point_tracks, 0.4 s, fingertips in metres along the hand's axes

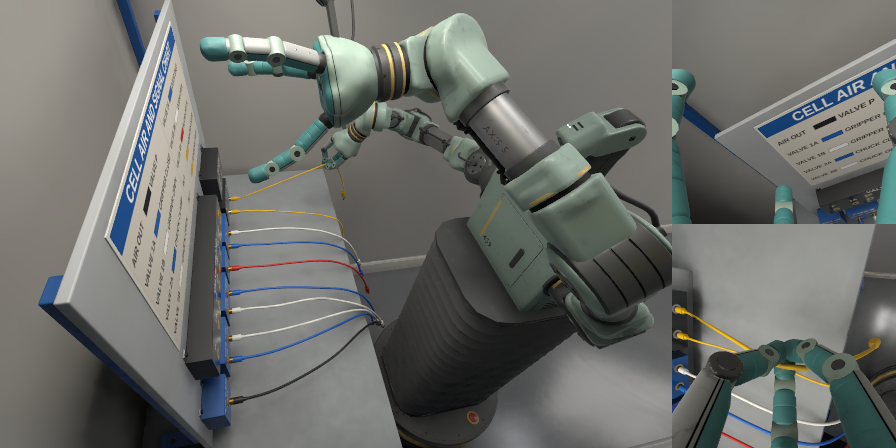R -30 -201 1133, -58 44 68, 78 54 31, 0, tips 0 -4 146, 5 4 148, -5 4 148. L -104 -134 376, -97 21 -6, -20 -73 65, 142, tips 0 82 147, 71 -41 147, -71 -41 147. Base. Camera 1732, 8 -67 -74
0: (348.0, 140.1, 1.051)
1: (323.5, 160.3, 1.130)
2: (328.3, 163.9, 1.136)
3 thumb: (0.000, -0.004, 0.146)
4 index: (0.005, 0.004, 0.148)
5 middle: (-0.005, 0.004, 0.148)
10: (346.3, 79.6, 0.384)
11: (238.1, 67.6, 0.429)
12: (241.6, 143.3, 0.324)
13 thumb: (0.000, 0.082, 0.147)
14 index: (0.071, -0.041, 0.147)
15 middle: (-0.071, -0.041, 0.147)
base: (0.000, 0.000, 0.000)

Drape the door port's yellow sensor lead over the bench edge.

0: (349.8, 155.4, 1.110)
1: (327.0, 175.4, 1.198)
2: (349.0, 185.7, 1.202)
3 thumb: (0.000, 0.033, 0.115)
4 index: (-0.038, -0.022, 0.094)
5 middle: (0.038, -0.022, 0.094)
10: (346.4, 79.5, 0.384)
11: (238.1, 67.3, 0.429)
12: (241.7, 143.4, 0.324)
